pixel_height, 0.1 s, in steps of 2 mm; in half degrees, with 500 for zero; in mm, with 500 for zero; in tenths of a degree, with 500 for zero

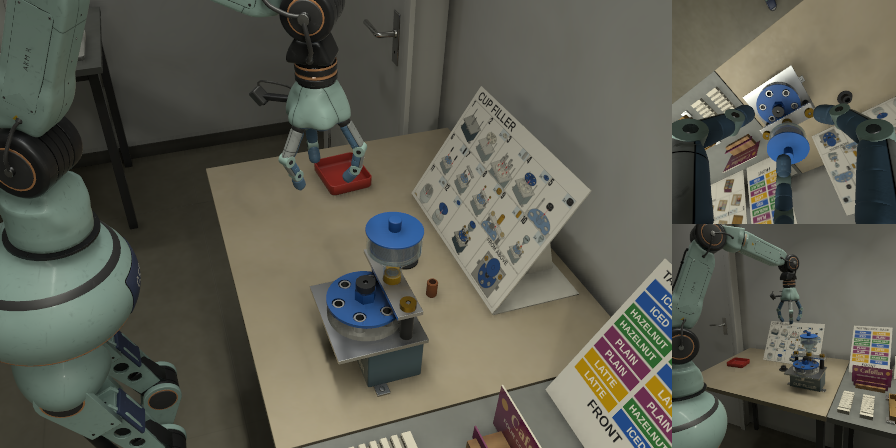R -32 552 830, 1 100 -1, 72 0 70, 69, tips 0 -43 146, 37 21 146, -37 21 146. Base. Camera 1727, -1 62 78, 100 2 0

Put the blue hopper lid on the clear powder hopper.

R312166589500500501501t500500500i501500500m499500500 B500500500
